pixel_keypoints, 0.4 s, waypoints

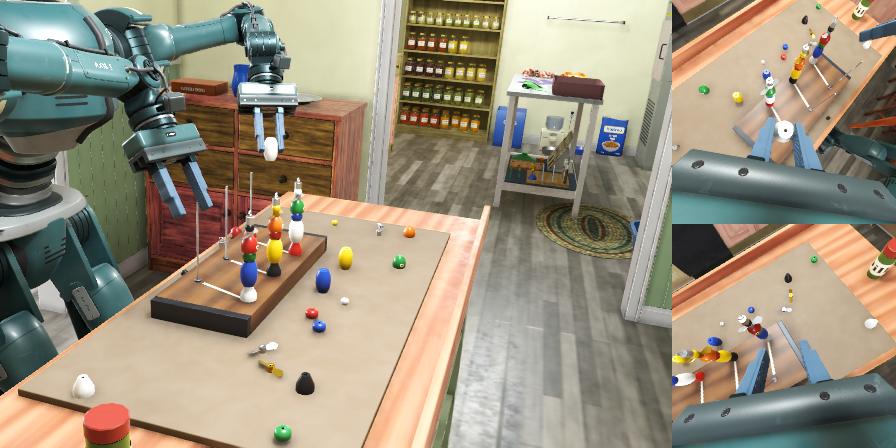R -217 -28 976, 42 91 -4, -58 24 -78, 43. L -124 -149 1236, 10 96 -25, -97 3 -25, 25. Base. Camera 508, 6 -94 -33

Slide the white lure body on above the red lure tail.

R282447408322567382275579394 L413306494411393497421394491 B500500500
